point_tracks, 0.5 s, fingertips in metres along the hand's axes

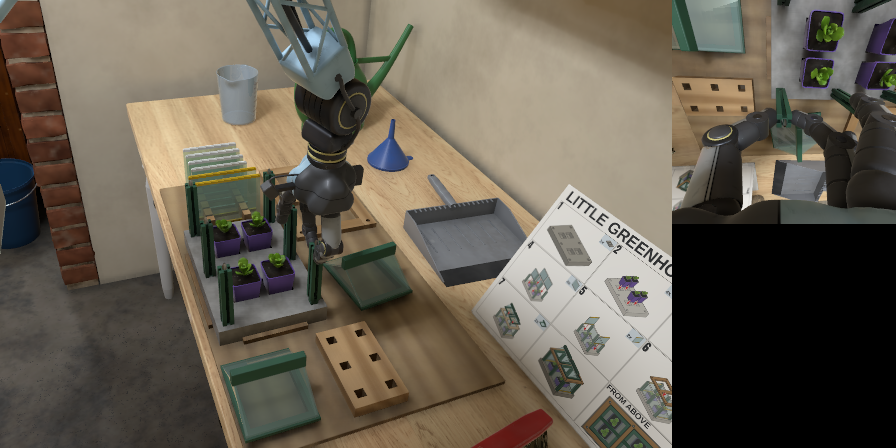R -33 36 1012, -10 77 63, -38 -62 69, 13, tips 0 -20 175, 30 94 176, 0 16 177, -30 99 175. Base. Camera 787, 6 -82 -57
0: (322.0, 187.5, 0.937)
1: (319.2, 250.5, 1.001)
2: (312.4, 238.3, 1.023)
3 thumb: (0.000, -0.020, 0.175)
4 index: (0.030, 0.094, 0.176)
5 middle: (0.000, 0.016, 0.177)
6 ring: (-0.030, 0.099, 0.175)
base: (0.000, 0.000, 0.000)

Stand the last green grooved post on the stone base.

0: (321.3, 193.7, 0.944)
1: (317.4, 253.3, 1.013)
2: (313.2, 245.8, 1.027)
3 thumb: (0.000, -0.009, 0.171)
5 middle: (0.000, -0.001, 0.170)
